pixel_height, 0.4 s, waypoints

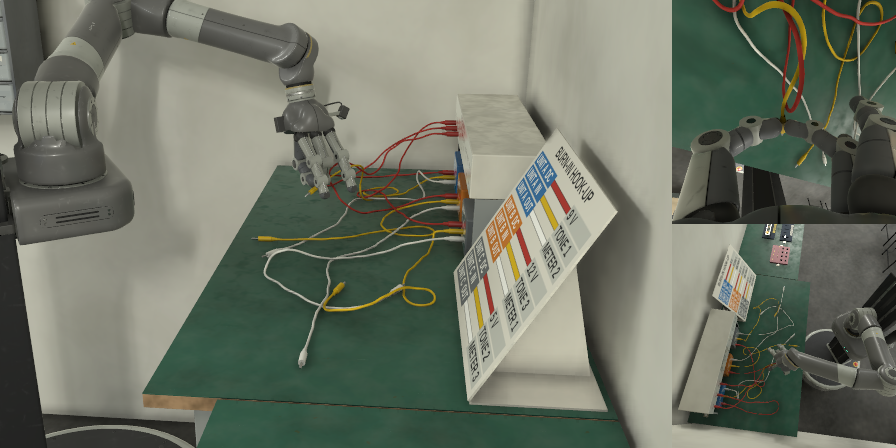R -38 488 1533, 18 96 -21, 44 -26 -86, 2, tips 0 -15 159, 30 94 176, 0 10 160, -30 94 176. Base. Camera 560, 0 35 94, 100 0 0

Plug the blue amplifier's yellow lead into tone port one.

R319170100486443501498t500517488i500501500m500475482r500501500 B500500500
